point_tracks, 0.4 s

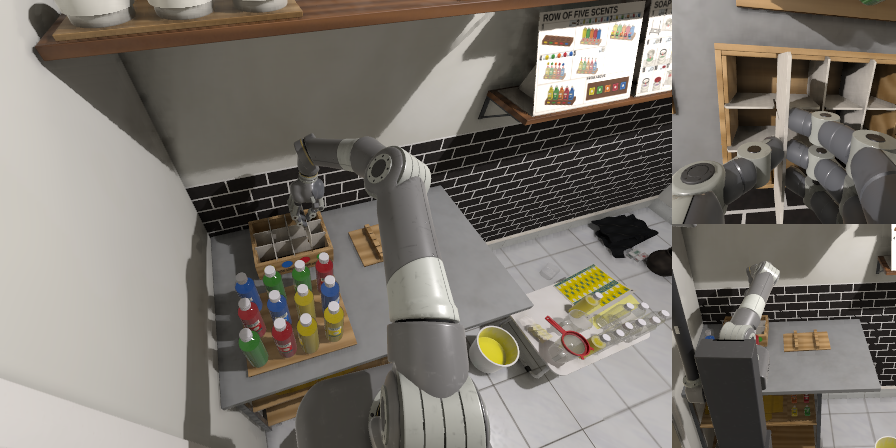R -110 -28 1121, -12 67 73, -95 13 -28, 0, tips 0 -11 175, 30 9 178, 0 10 177, -30 10 177. Base. Camera 1028, 0 -65 -76
0: (306.2, 190.2, 1.034)
1: (307.1, 214.8, 1.124)
2: (301.7, 215.5, 1.118)
3: (0.000, -0.011, 0.175)
4: (0.030, 0.009, 0.178)
5: (0.000, 0.010, 0.177)
6: (-0.030, 0.010, 0.177)
base: (0.000, 0.000, 0.000)

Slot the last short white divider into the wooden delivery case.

0: (306.0, 191.1, 1.039)
1: (307.2, 215.6, 1.129)
2: (301.8, 216.3, 1.123)
3: (0.000, 0.010, 0.164)
4: (0.030, -0.005, 0.171)
5: (0.000, -0.001, 0.173)
6: (-0.030, -0.002, 0.173)
